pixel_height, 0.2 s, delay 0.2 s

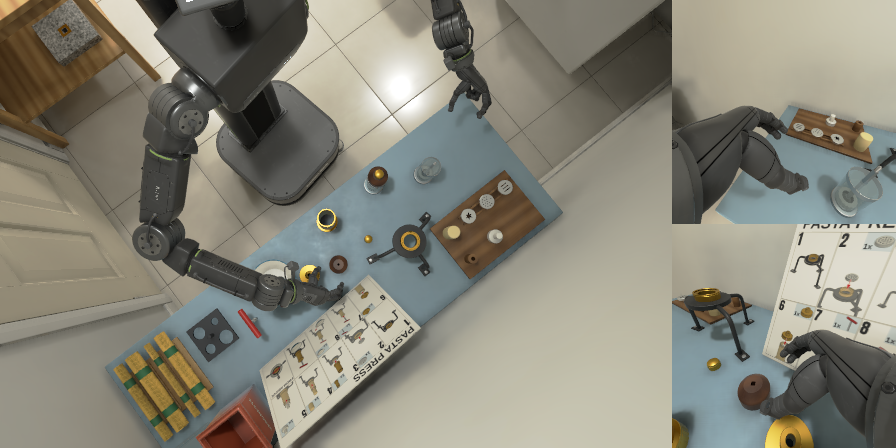R -15 1173 -47, 37 80 47, 78 0 -63, 62, tips 12 2 104, 20 76 105, 5 77 105, -8 34 55, -18 33 50. L 339 1059 387, -14 73 -67, -98 0 20, 62, tips 13 -2 105, 20 -77 105, 5 -76 105, -8 -34 55, -18 -33 49. Base. Camera 1255, 0 100 9, 100 0 0

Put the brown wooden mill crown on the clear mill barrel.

R328278061498500501499t500500500i500500500m500500500r500500499l500500500 L467107202499499500501t500501500i500500500m500501500r500500500l500501501 B500500500
